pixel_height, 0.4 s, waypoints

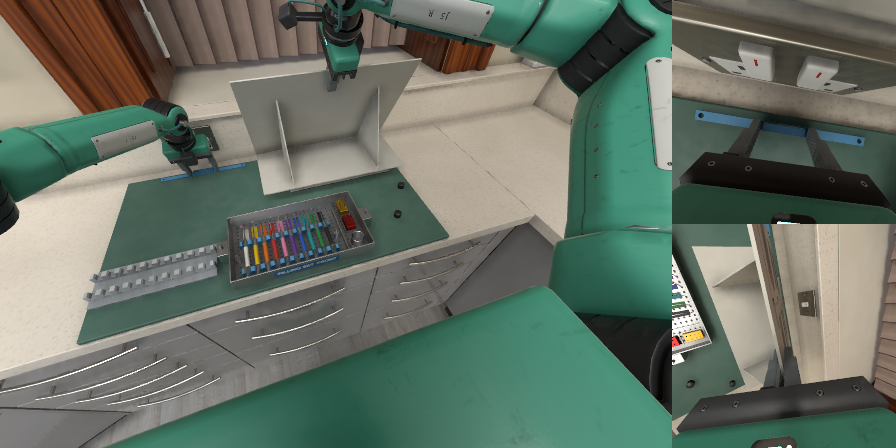R -11 220 589, -15 87 48, -27 -50 82, 3. L -422 480 614, -10 95 29, 95 0 31, 68. Base. Camera 510, 0 78 63, 100 0 0

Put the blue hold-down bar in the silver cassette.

R330082291500500500497 L201168030500500500460 B500500500
